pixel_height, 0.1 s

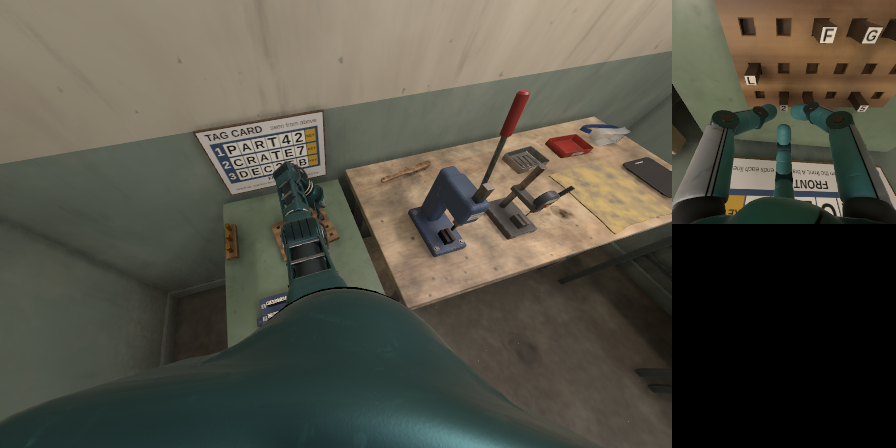R -107 728 544, -12 97 23, -99 -13 4, 20, tips 0 -19 152, 16 9 152, -16 9 152. Base. Camera 798, 0 84 54, 100 0 0

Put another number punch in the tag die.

R309207067500500500501t500500500i499500500m501499500
